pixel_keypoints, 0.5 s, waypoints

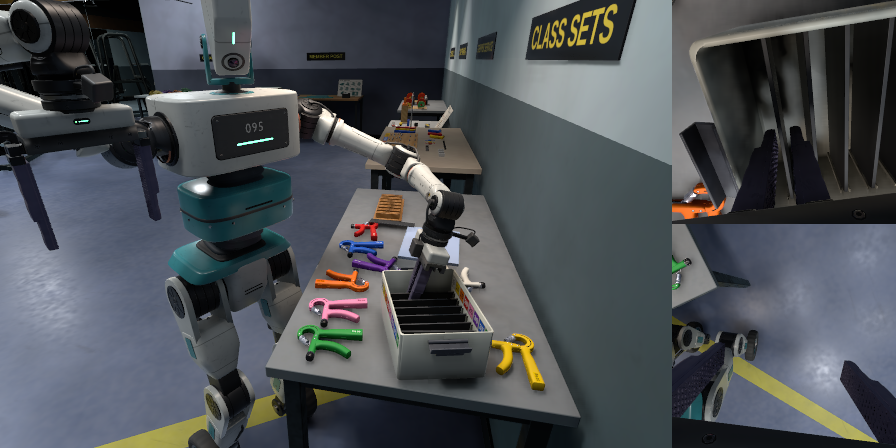R -341 1 553, 1 92 40, -70 30 -65, 128. L 191 188 940, -23 89 39, 3 41 -91, 15. Base. Camera 606, -1 -92 -40

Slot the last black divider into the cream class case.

R248379500 L592506466 B500500500
